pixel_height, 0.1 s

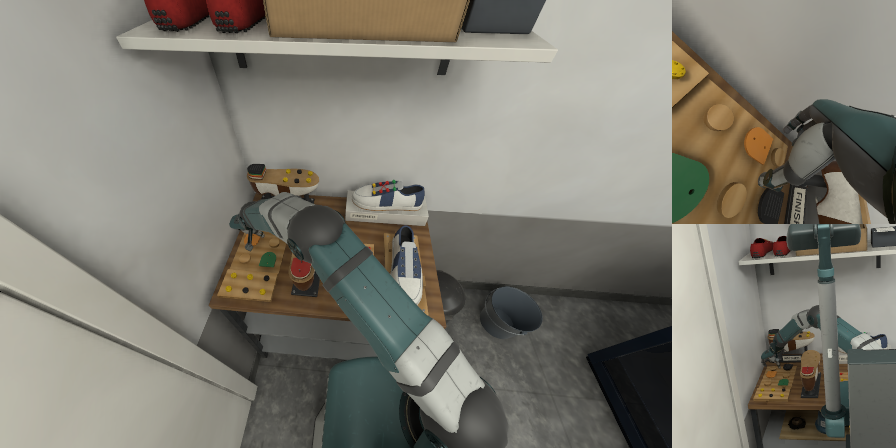R -311 737 580, 15 93 33, -93 2 36, 50, tips 15 3 124, 15 91 125, 6 43 74. Base. Head 5 50. Camera 813, 0 77 64, 100 0 0

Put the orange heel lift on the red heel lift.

R249232055514488498501t500500500i500500500m500500500 B500500500 E500500
